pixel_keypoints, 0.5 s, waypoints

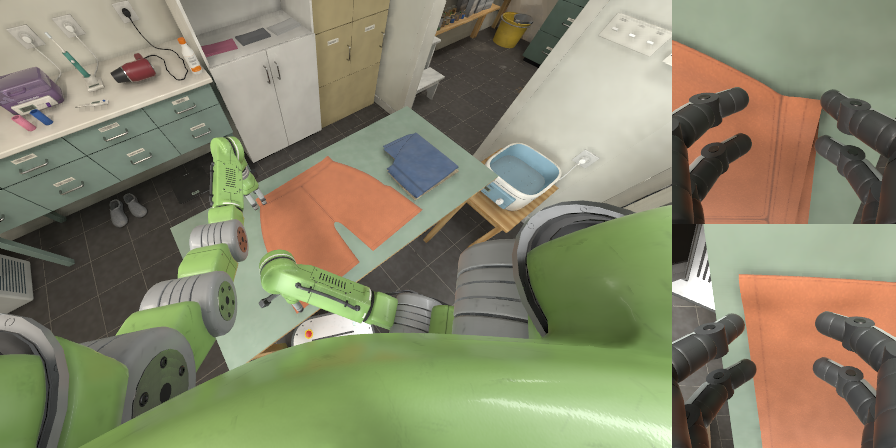R -123 218 712, 0 45 89, -63 -69 35, 47, tips 18 -34 147, 18 29 147, -18 29 147, -18 -29 147. L -319 -98 881, 0 45 89, -62 -70 35, 48, tips 18 32 147, 18 -32 147, -18 -32 147, -18 32 146. Base. Head -12 63. Camera 808, 0 -45 -89

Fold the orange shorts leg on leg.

R442605499457630497444601502t500502500i500503501m500503500r500497501 L408437511413455512423474507t500500500i500499500m500499500r500500500 B500500500
